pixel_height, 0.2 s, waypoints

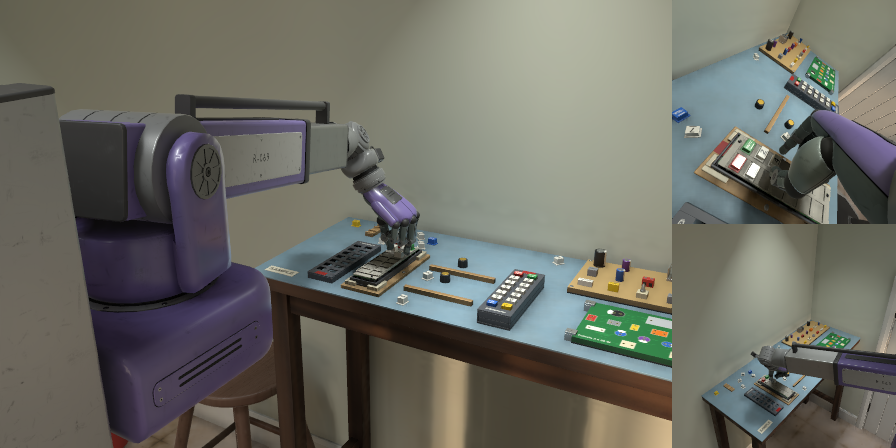R 109 509 1276, -2 99 16, 82 11 -56, 7, tips 15 29 122, 15 66 123, 6 36 86, -8 31 78, -18 32 70. Base. Camera 559, -1 34 94, 100 3 0

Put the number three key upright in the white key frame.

R408240060499493500499t500500500i500500500m500500501r500500500l500500501 B500500500
